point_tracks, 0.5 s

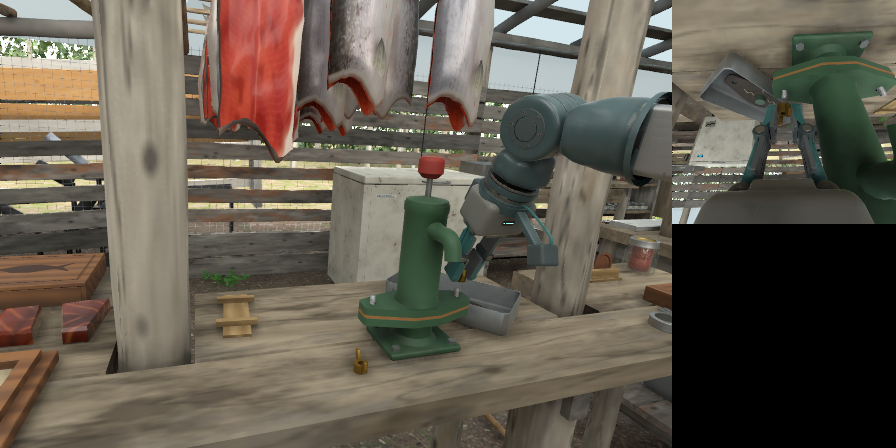R 184 64 586, -20 75 63, -94 2 -33, 16. Base. Camera 297, 6 -97 -23
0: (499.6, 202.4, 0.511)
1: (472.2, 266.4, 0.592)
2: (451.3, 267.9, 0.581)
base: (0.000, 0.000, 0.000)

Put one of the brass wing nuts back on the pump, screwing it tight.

0: (498.3, 208.3, 0.512)
1: (469.4, 271.3, 0.593)
2: (451.8, 272.6, 0.583)
